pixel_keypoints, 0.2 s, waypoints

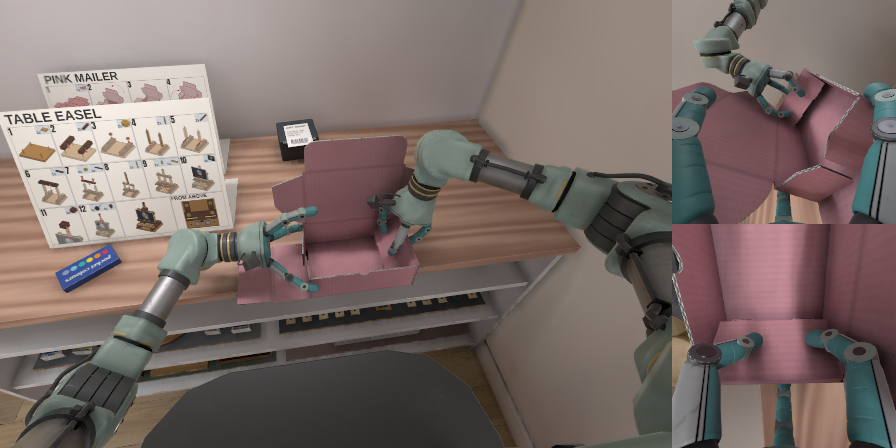R 137 35 719, -19 66 73, 37 -64 68, 56, tips 0 -36 146, 34 17 147, -30 17 147. L -48 35 654, 99 -7 13, 10 98 -20, 142, tips 0 95 138, 75 -43 143, -83 -49 138. Base. Head -8 49. Camera 1404, 0 -66 -75

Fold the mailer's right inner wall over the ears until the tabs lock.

R575472517557543522564513511t500505500i494499500m505498500 L417531498480582501473467498t500497501i501500500m505504504 B500500500
